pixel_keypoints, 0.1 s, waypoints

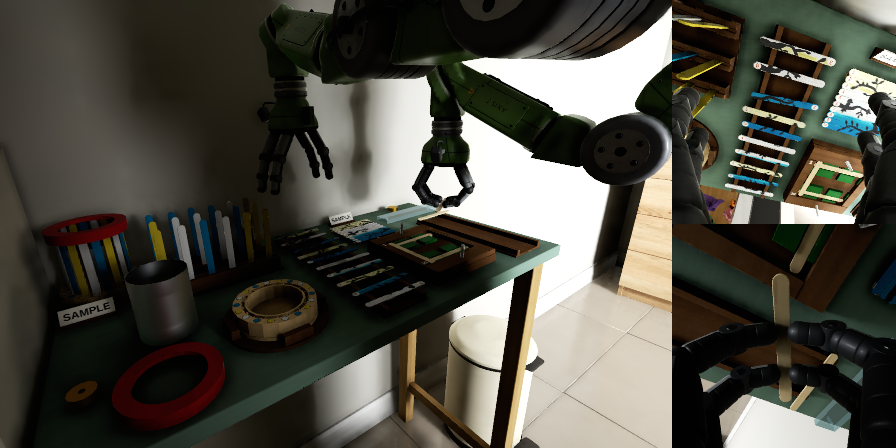R 229 -38 738, 4 94 33, -89 -11 45, 6, tips 18 -11 130, 18 11 130, -18 11 130, -18 -11 130. L -75 -88 674, 4 94 32, 63 -28 73, 126, tips 18 74 147, 18 -74 147, -18 -74 147, -18 74 147. Base. Camera 280, -4 -94 -33

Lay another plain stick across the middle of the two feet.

R604393437604482447595482433t500503498i500494497m500495497r500505497 L456337500485422500433443500 B500500500
